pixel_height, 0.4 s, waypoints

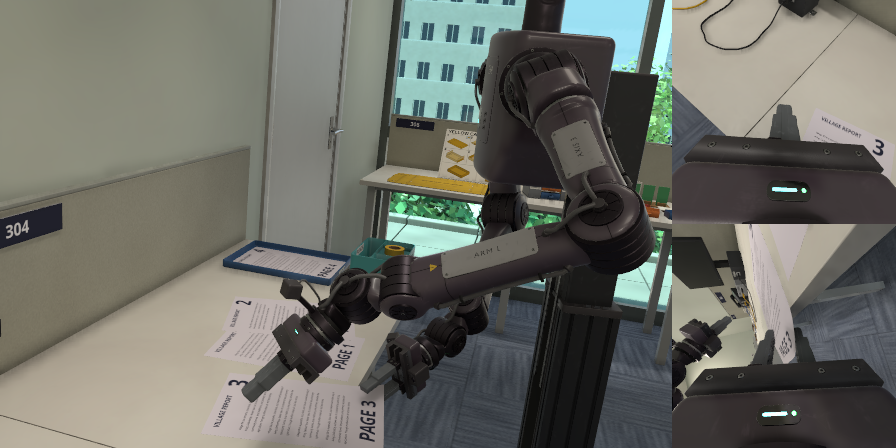R 114 592 1072, -73 35 -59, 27 94 22, 27. L -81 483 855, -69 69 -23, -32 0 95, 0. Base. Camera 602, 2 25 97, 100 -9 0

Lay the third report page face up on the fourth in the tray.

R369391014499500500473 L252390119500500500501 B500500500
